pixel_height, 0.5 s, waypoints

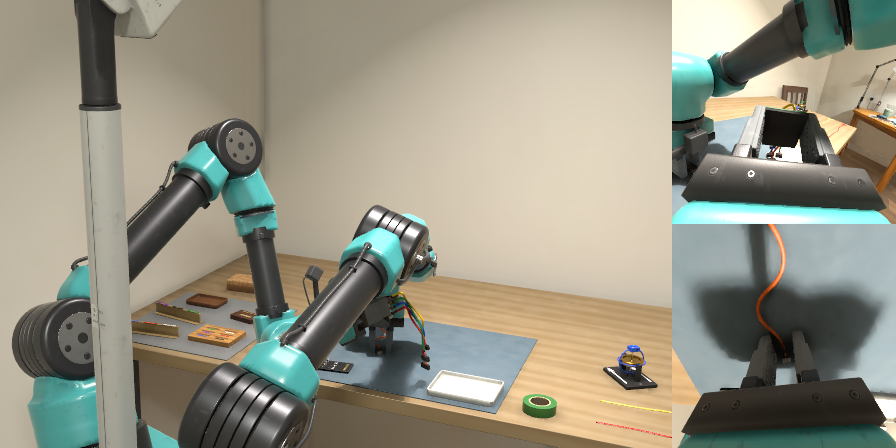R 107 726 1772, -1 100 -1, 100 1 -5, 23. L 83 557 1563, 88 -30 37, 38 0 -92, 44. Camera 739, 0 25 97, 100 -1 0

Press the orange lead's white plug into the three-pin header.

R380344011500500500477 L375301182500500500490
